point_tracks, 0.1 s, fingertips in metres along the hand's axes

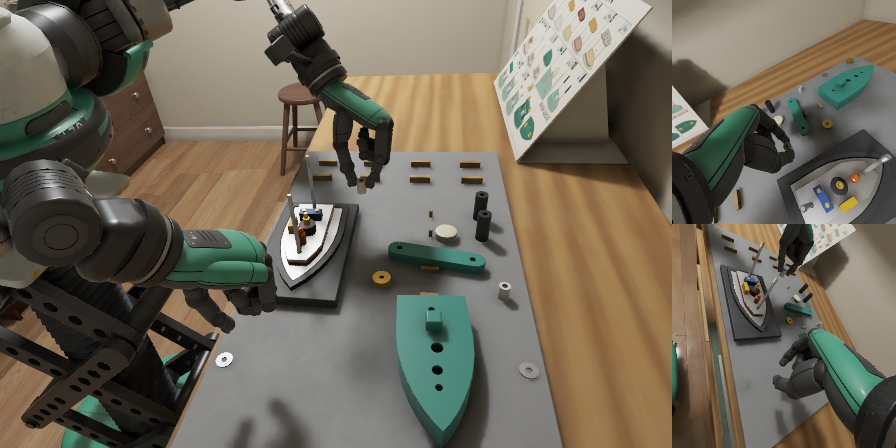R -102 95 472, 8 79 61, 79 -42 44, 7, tips 15 31 124, 15 63 125, 7 43 74, -10 40 66, -22 40 59. L 37 -66 640, -1 95 32, -95 -11 29, 2, tips 15 -34 124, 16 -59 126, 6 -44 69, -10 -41 61, -21 -40 56. Base. Camera 442, -9 -80 -60
0: (211.1, 222.9, 0.399)
1: (227.7, 318.6, 0.466)
2: (250.3, 305.7, 0.478)
3 thumb: (0.015, 0.031, 0.124)
4 index: (0.015, 0.063, 0.125)
5 middle: (0.007, 0.043, 0.074)
6 ring: (-0.010, 0.040, 0.066)
7 little: (-0.022, 0.040, 0.059)
10: (363.3, 90.6, 0.602)
11: (353.4, 176.5, 0.643)
12: (368.4, 177.7, 0.637)
13 thumb: (0.015, -0.034, 0.124)
14 index: (0.016, -0.059, 0.126)
15 middle: (0.006, -0.044, 0.069)
16 ring: (-0.010, -0.041, 0.061)
17 little: (-0.021, -0.040, 0.056)
base: (0.000, 0.000, 0.000)

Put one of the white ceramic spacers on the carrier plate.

0: (210.9, 222.8, 0.399)
1: (227.6, 318.6, 0.466)
2: (250.1, 305.6, 0.478)
4 index: (0.015, 0.064, 0.125)
6 ring: (-0.010, 0.040, 0.065)
7 little: (-0.021, 0.040, 0.059)
10: (339.5, 62.3, 0.588)
11: (332.4, 152.2, 0.629)
12: (346.1, 152.8, 0.624)
13 thumb: (0.016, -0.039, 0.124)
14 index: (0.016, -0.054, 0.124)
15 middle: (0.006, -0.044, 0.070)
